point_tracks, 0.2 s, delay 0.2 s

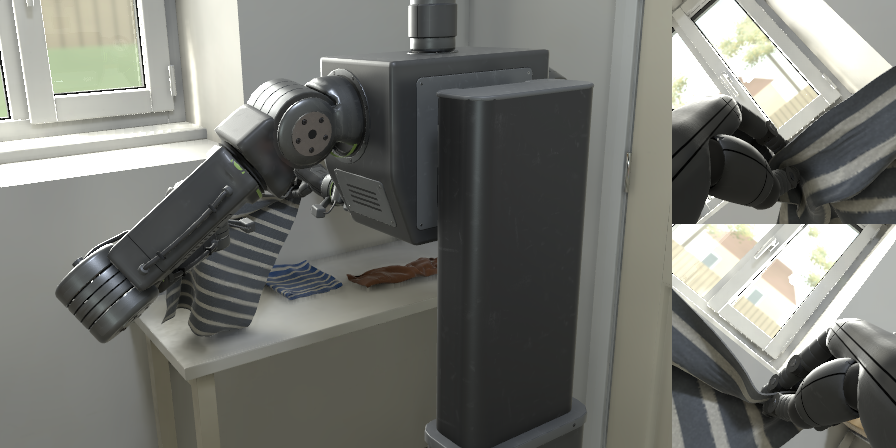R -95 -64 1446, -55 40 73, -42 -89 17, 0, tips 13 34 105, 20 41 105, 4 41 106, -11 39 102, -23 40 92. L -269 -27 1343, -29 34 89, 25 93 -28, 0, tips 13 -40 102, 18 -49 106, 3 -46 104, -11 -42 102, -23 -44 92. Base. Camera 1420, -3 -96 -29
0: (319.5, 163.3, 1.358)
1: (289.6, 195.3, 1.445)
2: (285.4, 186.5, 1.448)
3: (0.013, 0.034, 0.105)
4: (0.020, 0.041, 0.105)
5: (0.004, 0.041, 0.106)
6: (-0.011, 0.039, 0.102)
7: (-0.023, 0.040, 0.092)
10: (198.4, 183.3, 1.236)
11: (191.6, 213.6, 1.340)
12: (189.5, 203.6, 1.346)
13: (0.013, -0.040, 0.102)
14: (0.018, -0.049, 0.106)
15: (0.003, -0.046, 0.104)
16: (-0.011, -0.042, 0.102)
17: (-0.023, -0.044, 0.092)
base: (0.000, 0.000, 0.000)

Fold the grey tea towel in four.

0: (319.5, 163.4, 1.359)
1: (289.5, 195.3, 1.445)
2: (285.4, 186.5, 1.448)
3: (0.015, 0.058, 0.094)
4: (0.016, 0.028, 0.099)
5: (0.004, 0.033, 0.102)
6: (-0.011, 0.038, 0.102)
10: (198.3, 183.3, 1.236)
11: (191.6, 213.4, 1.341)
12: (189.5, 203.4, 1.346)
13: (0.014, -0.051, 0.096)
14: (0.017, -0.037, 0.101)
15: (0.004, -0.043, 0.103)
16: (-0.011, -0.043, 0.102)
17: (-0.023, -0.045, 0.092)
